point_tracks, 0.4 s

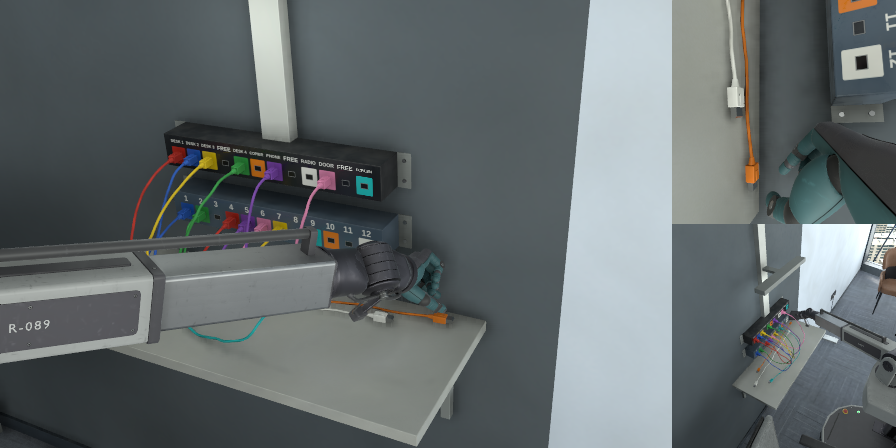R 180 134 1389, 70 57 43, -10 -52 85, 9, tips 15 28 122, 15 68 123, 6 36 87, -9 31 78, -18 33 70. Base. Camera 820, -5 -89 -46
0: (390.7, 261.9, 1.338)
1: (438.0, 303.7, 1.376)
2: (434.7, 293.9, 1.401)
3: (0.015, 0.028, 0.122)
4: (0.015, 0.068, 0.123)
5: (0.006, 0.036, 0.087)
6: (-0.009, 0.031, 0.078)
7: (-0.018, 0.033, 0.070)
base: (0.000, 0.000, 0.000)

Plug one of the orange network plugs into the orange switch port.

0: (389.2, 264.3, 1.344)
1: (437.7, 304.9, 1.381)
2: (434.6, 295.8, 1.404)
3: (0.015, 0.031, 0.122)
4: (0.015, 0.067, 0.123)
5: (0.006, 0.036, 0.086)
6: (-0.009, 0.031, 0.077)
